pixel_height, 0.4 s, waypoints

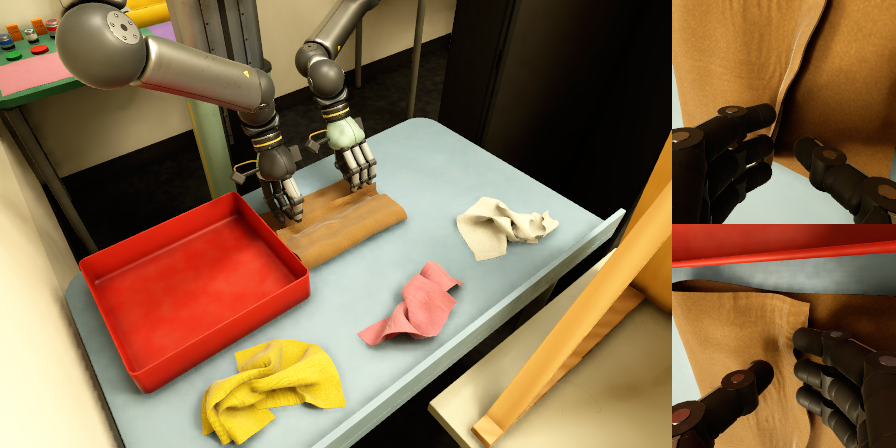R -103 670 708, 26 89 -36, -54 45 71, 13, tips 0 -16 145, 23 15 146, 0 14 146, -23 15 147. L 35 671 813, 27 89 -37, -54 46 71, 13, tips 0 16 145, 23 -15 146, 0 -15 146, -23 -15 146. Base. Camera 714, -1 70 71, 100 2 0

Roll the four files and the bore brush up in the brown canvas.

R292206062508501505509t500496500i500503500m500504500r500503500 L356174061508500505511t500505500i500495500m500495500r500495500 B500500500
